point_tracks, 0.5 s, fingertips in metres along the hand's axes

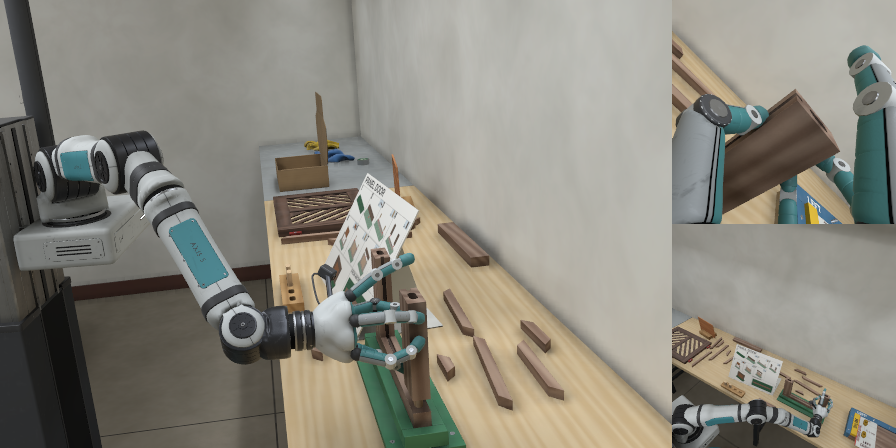R 114 147 1072, 99 -7 10, 12 32 -94, 57, tips 0 -37 145, 89 -29 145, 19 30 145, -17 32 146, -100 -35 139. Base. Camera 644, -8 -96 -27
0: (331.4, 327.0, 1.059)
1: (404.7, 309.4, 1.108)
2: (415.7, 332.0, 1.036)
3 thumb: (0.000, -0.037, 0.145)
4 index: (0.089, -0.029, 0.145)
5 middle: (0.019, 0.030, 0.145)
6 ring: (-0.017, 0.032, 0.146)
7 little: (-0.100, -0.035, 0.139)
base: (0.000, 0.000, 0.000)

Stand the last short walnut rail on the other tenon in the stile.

0: (331.9, 334.8, 1.062)
1: (406.0, 319.1, 1.103)
2: (414.8, 337.6, 1.045)
3 thumb: (0.001, 0.003, 0.120)
4 index: (0.090, -0.029, 0.145)
5 middle: (0.015, -0.006, 0.128)
6 ring: (-0.022, -0.006, 0.130)
7 little: (-0.100, -0.033, 0.140)
